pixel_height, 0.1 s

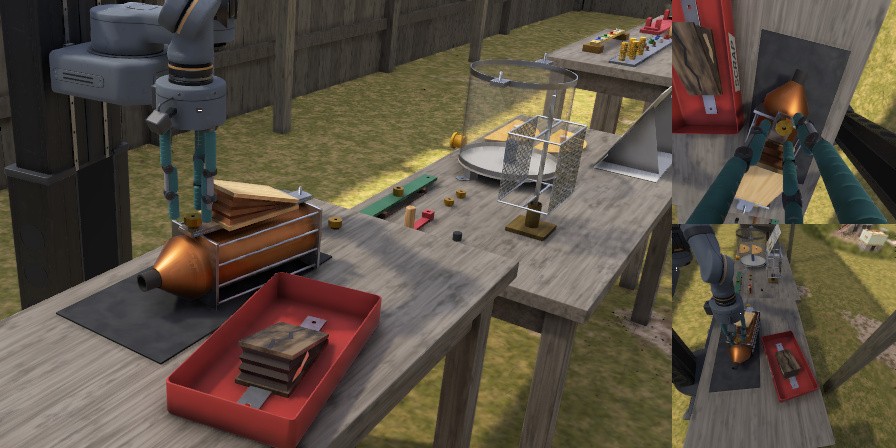R -189 480 1118, 1 100 0, -93 1 -37, 43. Base. Camera 638, 3 40 91, 100 -6 0

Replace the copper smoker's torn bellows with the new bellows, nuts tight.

R194184194500474500500 B500500500
